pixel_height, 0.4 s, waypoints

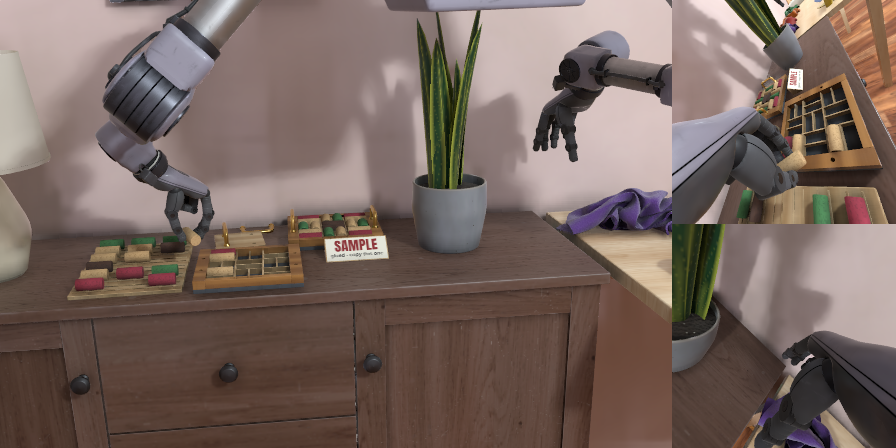R 434 313 1485, -1 100 0, -28 0 96, 96, tips 15 -12 123, 26 105 124, 5 106 125, -16 106 122, -40 102 103. L -283 414 1329, -4 99 11, -83 3 -55, 17, tips 15 -29 124, 22 -61 125, 5 -61 125, -12 -43 56, -28 -40 51. Base. Camera 499, -1 29 96, 100 3 0

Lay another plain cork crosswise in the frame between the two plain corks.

R556149186500500500500 L212236075502534503485t501488497i500505498m500504498r500500500l500501501 B500501500
